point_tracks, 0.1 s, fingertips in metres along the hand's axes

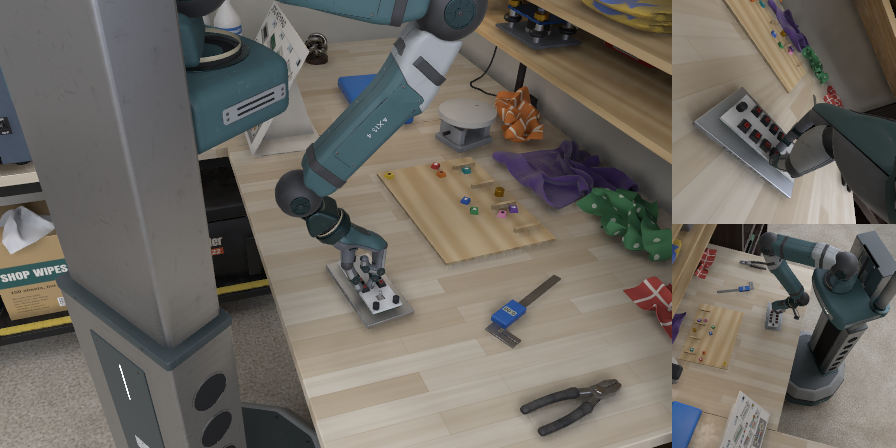R 53 108 1073, 5 90 44, 93 -20 30, 1, tips 16 35 124, 16 57 125, 7 45 63. Base. Camera 761, 2 -81 -59
0: (361.9, 223.2, 1.021)
1: (358.7, 283.8, 1.070)
2: (369.4, 281.1, 1.077)
3 thumb: (0.016, 0.035, 0.124)
4 index: (0.016, 0.057, 0.125)
5 middle: (0.007, 0.045, 0.063)
base: (0.000, 0.000, 0.000)

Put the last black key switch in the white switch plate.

0: (361.9, 223.3, 1.021)
1: (358.1, 284.1, 1.070)
2: (370.1, 281.0, 1.077)
3 thumb: (0.015, 0.032, 0.124)
4 index: (0.016, 0.060, 0.125)
